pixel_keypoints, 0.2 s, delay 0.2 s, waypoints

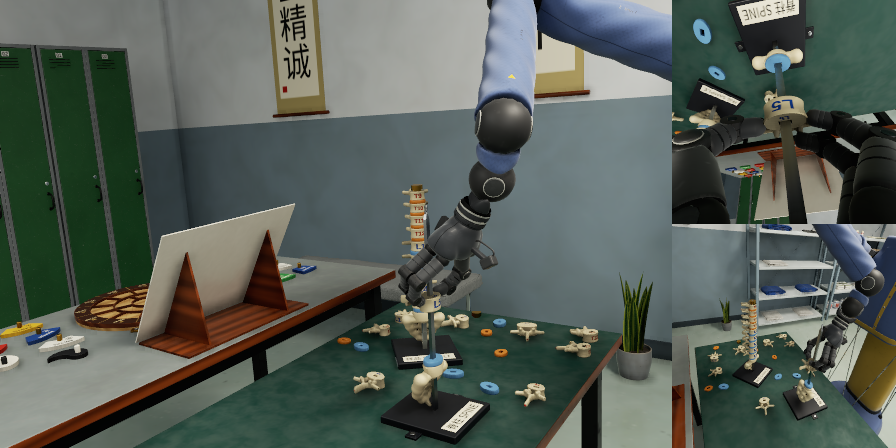R 168 137 1162, -36 81 46, -75 4 -66, 40, tips 0 -33 159, 15 34 161, -15 24 158. Base. Camera 596, -7 -98 -18

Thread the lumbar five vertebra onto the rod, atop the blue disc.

R616566508596637503581642511t500504498i500493498m500500500
